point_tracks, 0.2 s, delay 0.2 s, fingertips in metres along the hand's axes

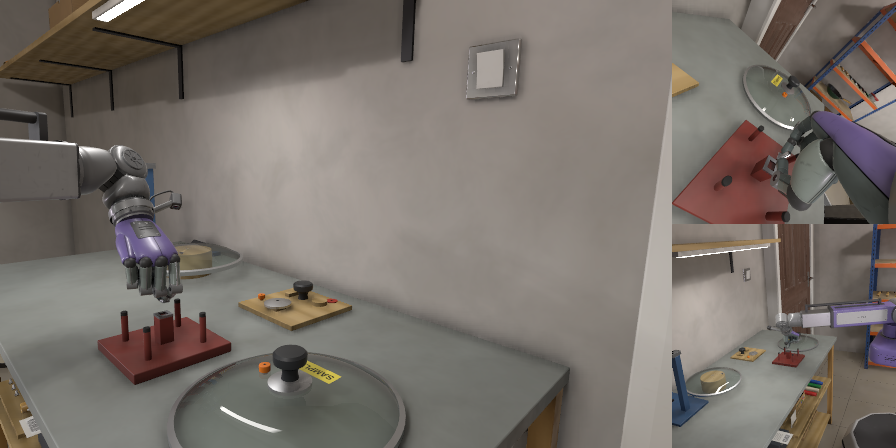R -269 124 658, -2 99 15, 70 12 -71, 0, tips 18 37 105, 20 56 104, 7 32 73, -8 29 66, -17 31 58. Base. Camera 309, 2 -99 -15
0: (157.2, 226.5, 0.641)
1: (158.1, 301.7, 0.666)
2: (163.3, 305.0, 0.651)
3 thumb: (0.018, 0.037, 0.105)
4 index: (0.020, 0.056, 0.104)
5 middle: (0.007, 0.032, 0.073)
6 ring: (-0.008, 0.029, 0.066)
7 little: (-0.017, 0.031, 0.058)
base: (0.000, 0.000, 0.000)

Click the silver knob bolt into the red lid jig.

0: (155.9, 234.9, 0.647)
1: (156.8, 309.1, 0.672)
2: (162.0, 312.6, 0.658)
3 thumb: (0.018, 0.040, 0.102)
4 index: (0.020, 0.051, 0.101)
5 middle: (0.007, 0.032, 0.074)
6 ring: (-0.008, 0.029, 0.065)
7 little: (-0.016, 0.031, 0.059)
